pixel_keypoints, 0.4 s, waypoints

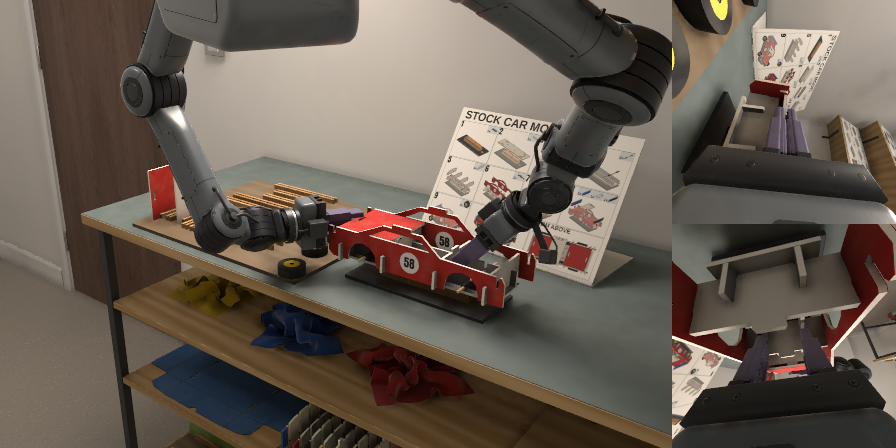R 239 57 1273, -51 56 65, -61 29 -74, 46. L 39 -15 1421, 93 -13 36, 2 -93 -37, 4. Base. Camera 610, 0 -93 -37

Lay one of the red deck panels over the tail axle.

R675492500639541500622558501 L463501499520483500519496498 B500500500
